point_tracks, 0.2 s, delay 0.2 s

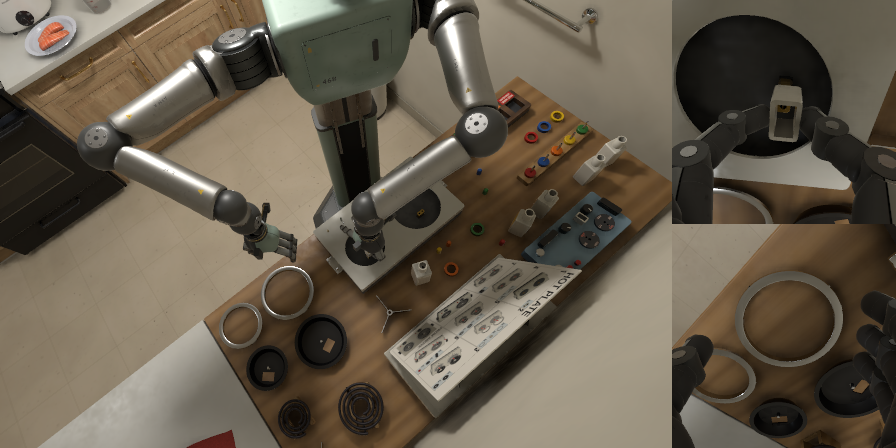R -179 79 1115, 14 39 91, 99 -2 -14, 99, tips 0 -59 145, 23 57 147, 0 57 147, -23 57 147. L 103 75 1169, 10 36 93, 62 71 -34, 16, tips 0 18 145, 23 -104 128, 0 -15 147, -23 -104 128. Base. Camera 1204, -13 -39 -91
0: (259.1, 235.1, 1.006)
1: (252.4, 250.8, 1.123)
2: (292.5, 250.1, 1.106)
3: (0.000, -0.059, 0.145)
4: (0.023, 0.057, 0.147)
5: (0.000, 0.057, 0.147)
6: (-0.023, 0.057, 0.147)
10: (368.5, 234.8, 1.058)
11: (373.3, 252.3, 1.163)
12: (365.5, 243.5, 1.175)
13: (0.000, 0.018, 0.145)
14: (0.023, -0.104, 0.128)
15: (0.000, -0.015, 0.147)
16: (-0.023, -0.104, 0.128)
base: (0.000, 0.000, 0.000)

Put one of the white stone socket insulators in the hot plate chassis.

0: (259.1, 235.1, 1.006)
1: (252.3, 250.7, 1.123)
2: (292.6, 250.1, 1.106)
10: (366.4, 235.2, 1.067)
11: (370.5, 251.3, 1.173)
12: (365.7, 246.3, 1.181)
13: (0.000, 0.013, 0.143)
14: (0.023, -0.105, 0.127)
15: (0.000, -0.006, 0.143)
16: (-0.023, -0.105, 0.127)
